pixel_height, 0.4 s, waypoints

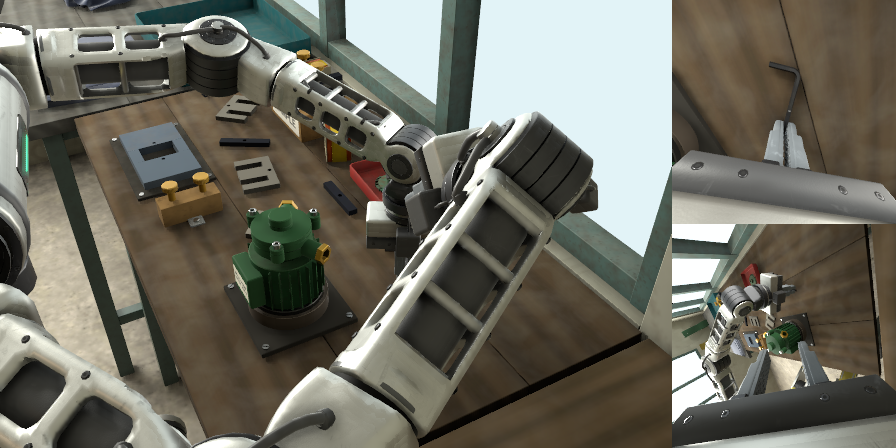R 74 406 533, -24 71 66, 24 70 -67, 40. L 80 667 742, 0 100 0, 100 0 -9, 4. Base. Camera 679, -2 60 80, 100 3 0

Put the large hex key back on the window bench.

R425222273 L405279012500500500510 B500500500
